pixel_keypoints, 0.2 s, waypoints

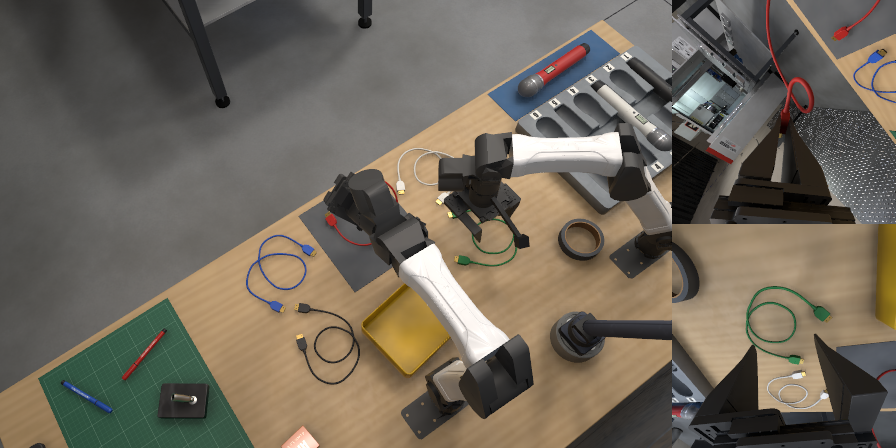R 341 10 1243, 14 41 90, -81 56 -14, 75. L 36 -57 1124, -42 -42 80, -53 83 16, 9. Camera 2045, -4 -43 -90

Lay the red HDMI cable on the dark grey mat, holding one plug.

R661469500 L545499547518482552520469552
